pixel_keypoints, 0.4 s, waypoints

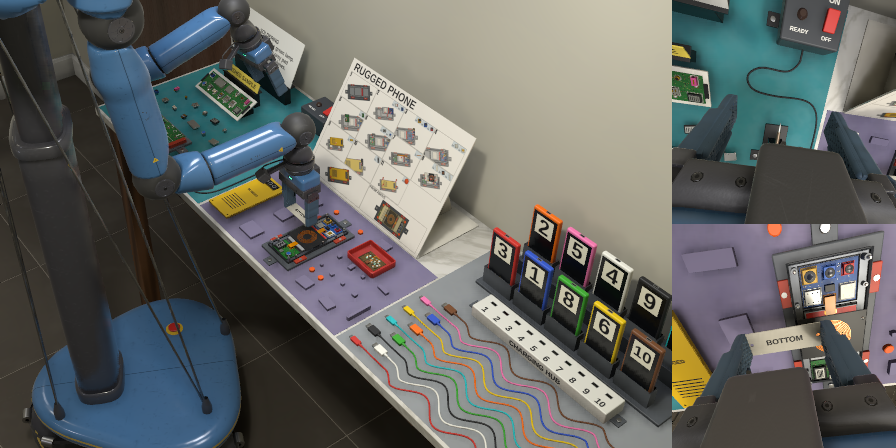R -81 -30 2182, 0 76 65, 60 52 -61, 74. L -166 -353 2382, 32 64 70, 60 43 -67, 94. Base. Camera 2235, 0 -76 -65

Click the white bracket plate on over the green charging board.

R451453473441501473463530475 L415232500 B500500500
